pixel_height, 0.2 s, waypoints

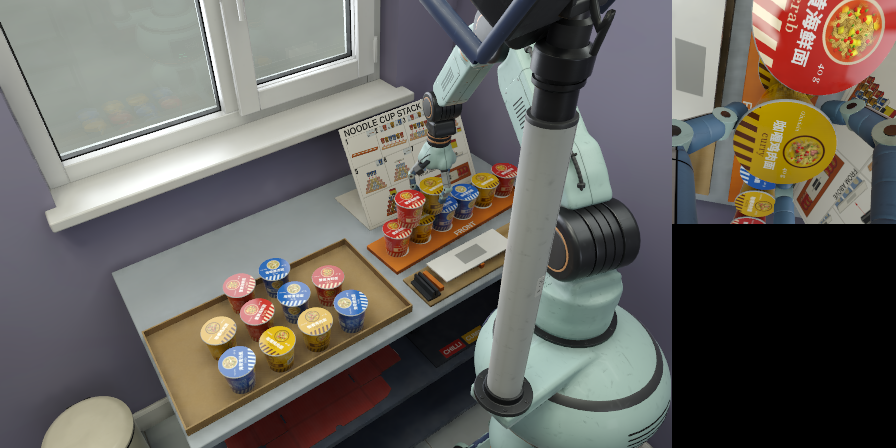R 225 856 1140, 0 100 1, -35 -1 94, 69, tips 0 -42 147, 38 21 146, -36 21 146. Base. Camera 1014, -3 65 76, 100 4 0

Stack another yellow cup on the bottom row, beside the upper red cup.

R433190156500500500485t500510498i488491497m511494497
